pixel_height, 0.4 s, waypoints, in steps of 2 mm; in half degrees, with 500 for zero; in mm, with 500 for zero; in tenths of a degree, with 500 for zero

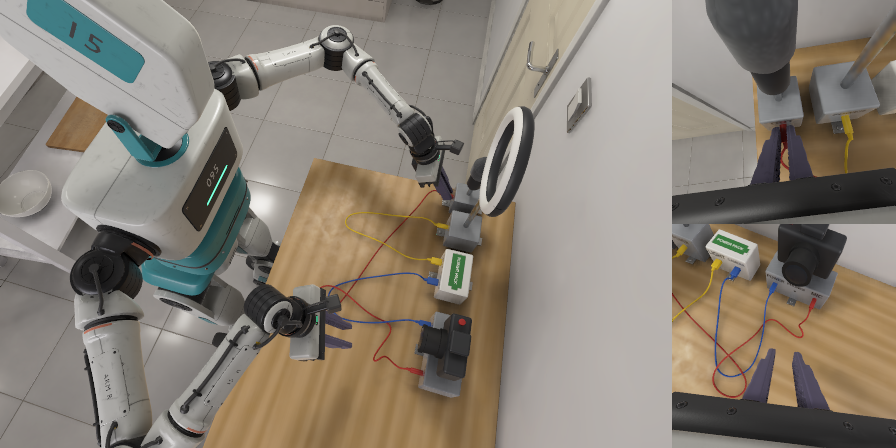R 0 826 156, 47 88 0, -1 0 -100, 28. L 291 915 563, 48 87 -14, -27 0 -96, 11. Base. Camera 1827, -2 89 46, 100 2 0

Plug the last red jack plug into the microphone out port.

R344334500 L445192456500499500513 B500500500
